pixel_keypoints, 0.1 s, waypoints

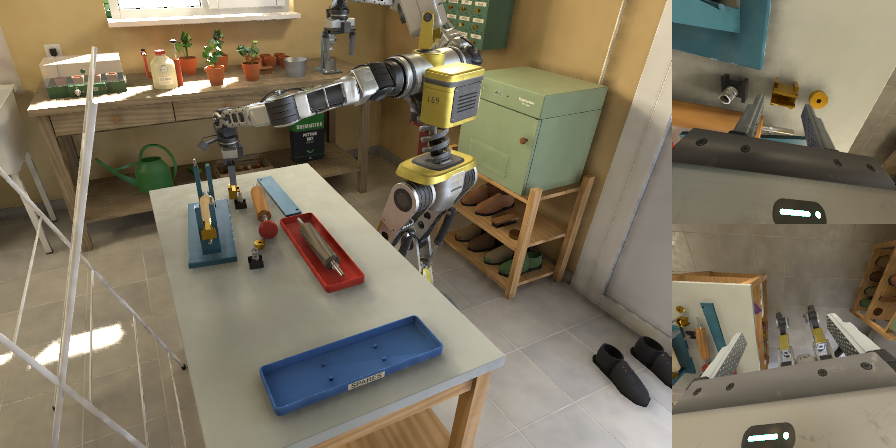R 12 -640 1679, 0 86 51, 76 -33 55, 110. L -355 -158 1533, 0 86 51, -28 -49 83, 51. Base. Camera 720, 0 -86 -51

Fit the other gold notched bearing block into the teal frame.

R502193500 L392385504396429504397441504 B500500500
